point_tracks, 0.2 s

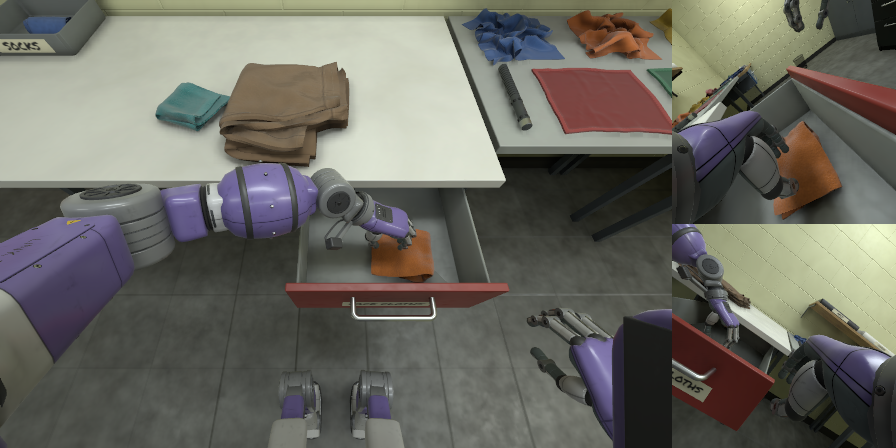R 312 176 398, 0 0 100, 0 -100 0, 32, tips 15 24 124, 21 70 125, 4 70 125, -12 70 121. L 121 47 599, 13 47 87, -99 3 13, 41, tips 15 -19 124, 21 -75 126, 4 -75 125, -13 -75 121. Base. Head 0 62. Camera 1252, 0 -47 -88
0: (626.0, 388.0, 0.278)
1: (538.5, 354.8, 0.398)
2: (538.7, 321.1, 0.398)
3: (0.015, 0.024, 0.124)
4: (0.021, 0.070, 0.125)
5: (0.004, 0.070, 0.125)
6: (-0.012, 0.070, 0.121)
10: (390.0, 218.1, 0.494)
11: (374.0, 243.6, 0.603)
12: (400.8, 242.9, 0.595)
13: (0.015, -0.019, 0.124)
14: (0.021, -0.075, 0.126)
15: (0.004, -0.075, 0.125)
16: (-0.013, -0.075, 0.121)
base: (0.000, 0.000, 0.000)
head: (0.002, 1.083)

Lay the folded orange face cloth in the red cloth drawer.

0: (625.8, 387.7, 0.279)
1: (538.4, 354.6, 0.399)
2: (538.6, 321.0, 0.398)
3: (0.015, 0.023, 0.124)
4: (0.021, 0.071, 0.125)
6: (-0.012, 0.071, 0.121)
10: (382.7, 223.8, 0.514)
11: (368.5, 247.4, 0.623)
12: (394.3, 246.9, 0.615)
